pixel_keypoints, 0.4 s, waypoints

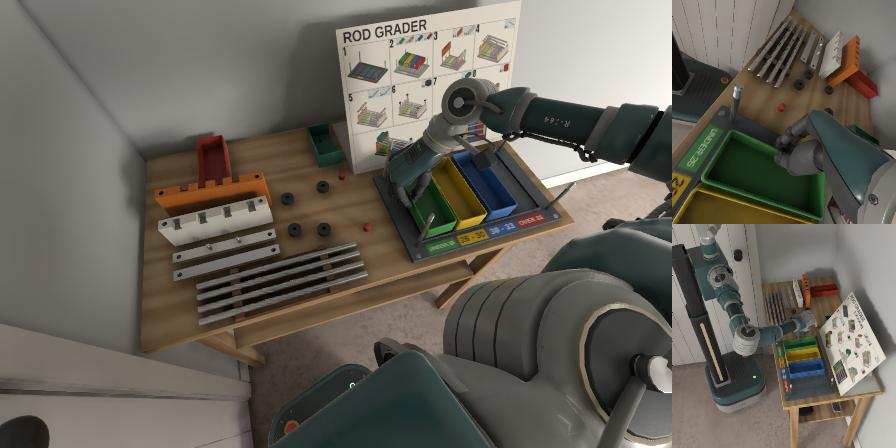R 158 -54 637, 20 52 83, -96 27 6, 0, tips 15 40 125, 24 52 126, 7 54 126, -10 43 56, -22 42 51. Base. Head -32 59. Camera 563, 0 -52 -85

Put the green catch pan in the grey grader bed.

R575401506576461503567465502t504518492i498492497m499491495r500500500l500500500 B500500500
